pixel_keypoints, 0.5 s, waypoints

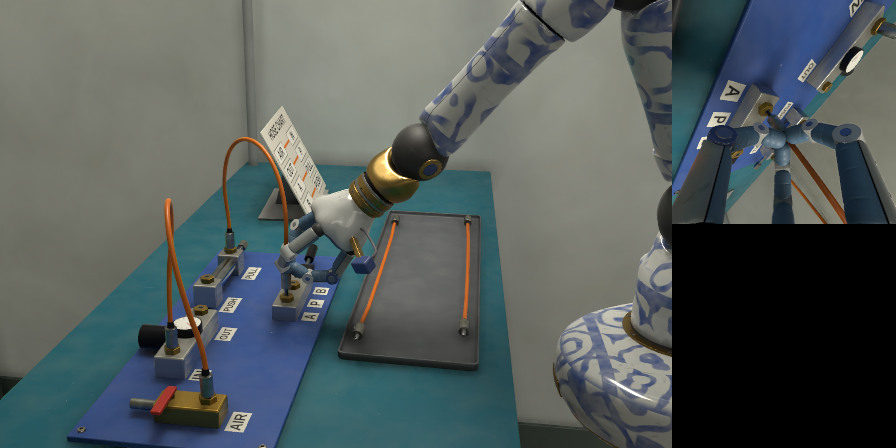R -69 63 1068, -71 62 34, -70 -68 -21, 2, tips 0 -7 130, 10 4 133, -9 3 133. Base. Camera 497, 0 -94 -34

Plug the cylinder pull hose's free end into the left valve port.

R511495502454581502445568502t500501500i492497495m508497494 B500500500
